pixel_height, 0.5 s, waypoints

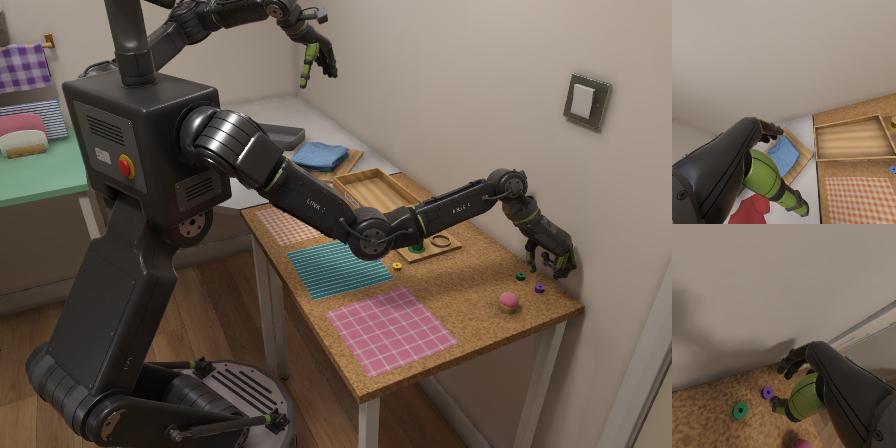R 443 672 900, 3 100 1, 93 -2 -38, 33, tips 15 23 125, 24 71 126, 6 71 126, -10 40 66, -21 39 60. L -49 365 1304, 0 100 0, -62 0 -79, 96, tips 15 12 123, 21 -106 124, 4 -106 125, -13 -107 122, -28 -104 102. Base. Camera 731, -1 52 85, 100 1 0

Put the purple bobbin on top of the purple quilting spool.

R541284016500501500499t500500500i500501500m500501500r500500500l501500499 L318077366500500500500 B500500500
